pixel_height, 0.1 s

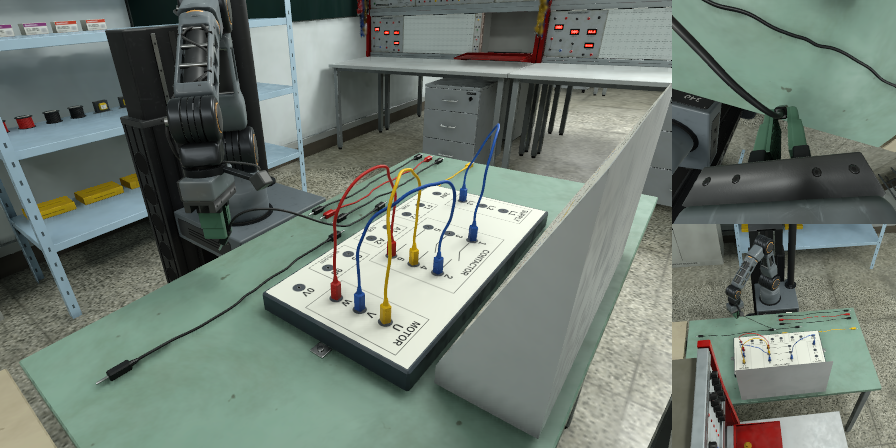R -223 336 647, 1 100 -5, -13 -5 -99, 12. Base. Camera 431, -2 46 89, 100 5 0

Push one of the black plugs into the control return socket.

R228234097499512486488 B500500500
